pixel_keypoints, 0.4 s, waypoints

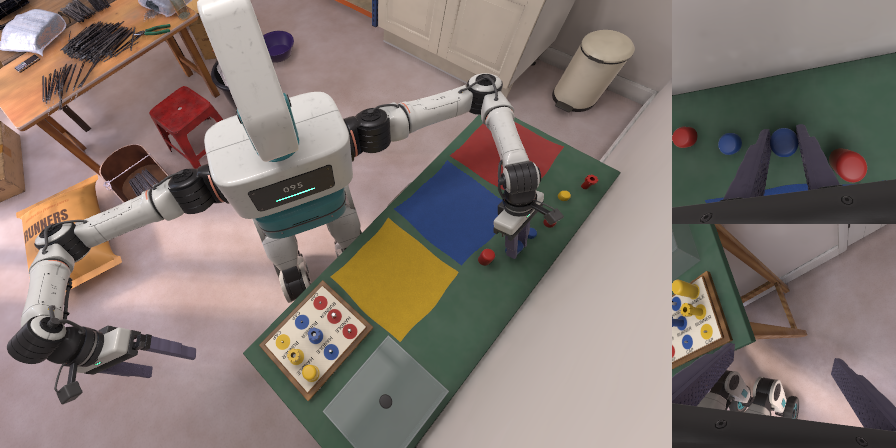R -380 313 775, 48 46 75, -86 42 30, 128. L 482 63 916, 34 63 70, -72 65 -24, 34. Base. Camera 1702, -10 -45 -89

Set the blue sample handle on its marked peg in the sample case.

R281691500 L680491500673542501683525499 B500500500
